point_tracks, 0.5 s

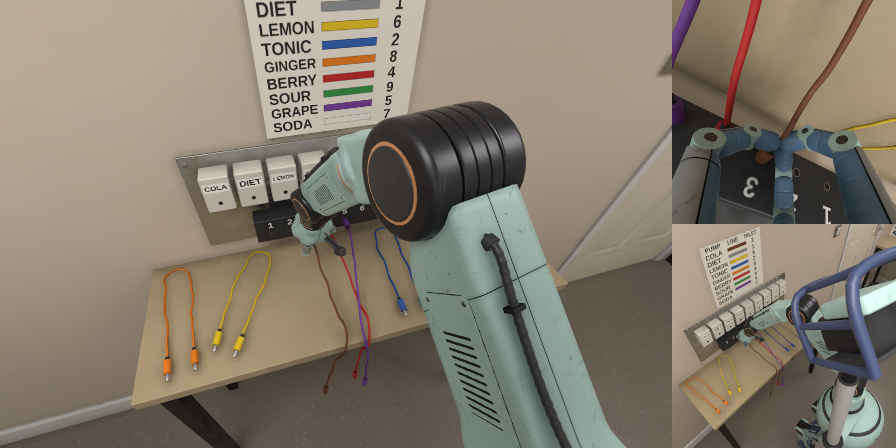R -68 42 825, -12 36 93, -95 21 -21, 0, tips 0 -13 132, 5 1 133, -4 2 133. Base. Camera 1515, 0 -72 -69
0: (311.6, 222.6, 0.714)
1: (312.9, 238.0, 0.827)
2: (305.5, 239.7, 0.823)
3: (0.000, -0.013, 0.132)
4: (0.005, 0.001, 0.133)
5: (-0.004, 0.002, 0.133)
base: (0.000, 0.000, 0.000)

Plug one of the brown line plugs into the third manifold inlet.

0: (313.7, 221.1, 0.691)
1: (321.2, 236.7, 0.807)
2: (301.0, 240.3, 0.797)
3: (0.000, -0.023, 0.132)
4: (0.021, 0.012, 0.132)
5: (-0.020, 0.012, 0.132)
